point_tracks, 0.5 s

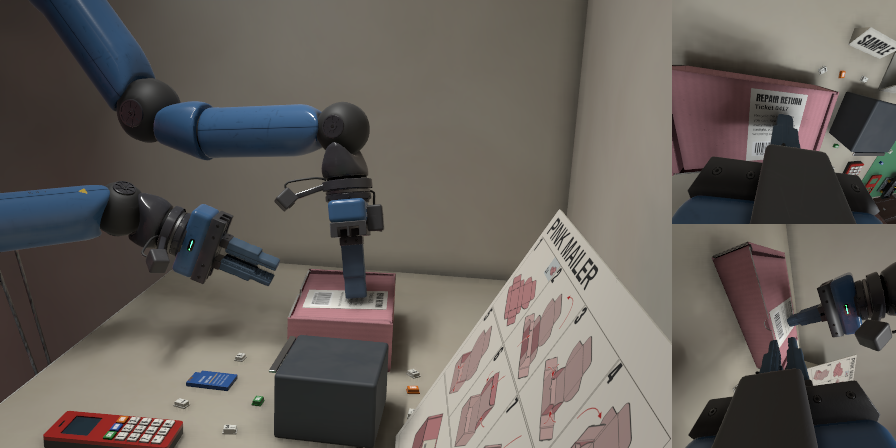R -96 64 1108, 92 38 0, 37 -89 -26, 13. L 27 90 1097, 8 100 -3, -10 -2 -99, 0. Base. Camera 1233, 3 -97 -24
0: (186.8, 236.0, 1.109)
1: (262.0, 279.2, 1.112)
2: (270.2, 258.3, 1.104)
10: (347.8, 202.0, 1.101)
11: (354.2, 288.7, 1.088)
12: (355.3, 287.9, 1.107)
base: (0.000, 0.000, 0.000)

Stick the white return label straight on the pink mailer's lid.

0: (186.7, 235.7, 1.109)
1: (261.9, 279.0, 1.112)
2: (270.2, 258.0, 1.104)
10: (320.9, 207.6, 1.108)
11: (327.0, 293.9, 1.094)
12: (328.5, 293.0, 1.114)
